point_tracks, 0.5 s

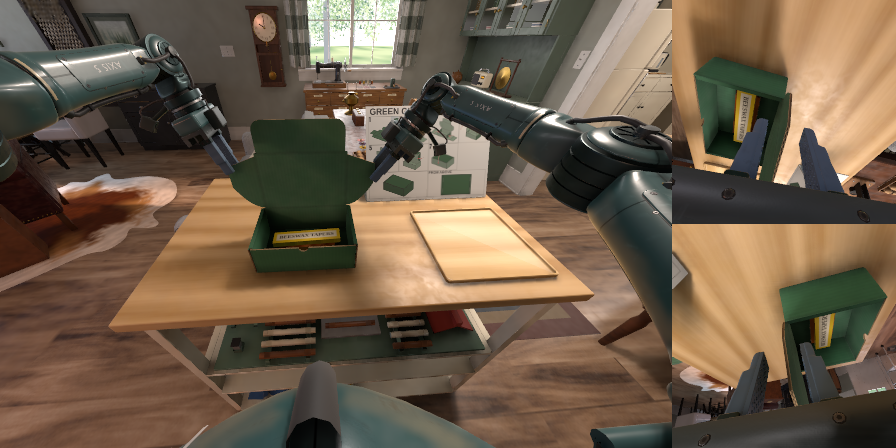R 95 -129 562, -57 66 49, 5 63 -78, 34. L -246 -138 521, 34 72 61, -10 -62 78, 34. Base. Camera 1282, 0 -77 -64
0: (408.2, 130.4, 0.503)
1: (371.2, 166.8, 0.583)
2: (375.2, 176.5, 0.541)
10: (191.7, 111.1, 0.448)
11: (232.1, 159.3, 0.542)
12: (225.8, 168.8, 0.500)
base: (0.000, 0.000, 0.000)

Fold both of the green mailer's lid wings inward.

0: (403.9, 135.8, 0.508)
1: (368.9, 174.1, 0.575)
2: (370.2, 177.7, 0.559)
10: (196.6, 117.4, 0.456)
11: (233.8, 166.8, 0.537)
12: (231.7, 170.3, 0.521)
